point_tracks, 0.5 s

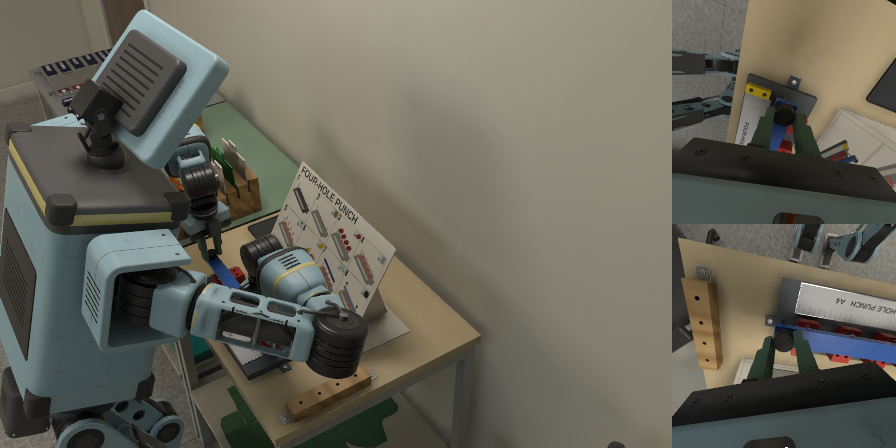R -140 230 1664, 4 80 60, -81 -32 48, 27. L -307 70 1888, 4 80 60, 79 -39 47, 26. Base. Camera 1280, -4 -80 -60
0: (265.4, 287.1, 1.592)
1: (278.9, 332.7, 1.653)
2: (262.2, 324.4, 1.675)
10: (203.6, 212.0, 1.816)
11: (218.7, 247.5, 1.899)
12: (202.4, 255.2, 1.877)
base: (0.000, 0.000, 0.000)

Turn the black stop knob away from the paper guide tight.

0: (265.3, 286.7, 1.592)
1: (274.1, 330.2, 1.658)
2: (267.1, 326.6, 1.668)
10: (204.1, 211.3, 1.818)
11: (221.5, 245.4, 1.905)
12: (200.0, 255.6, 1.876)
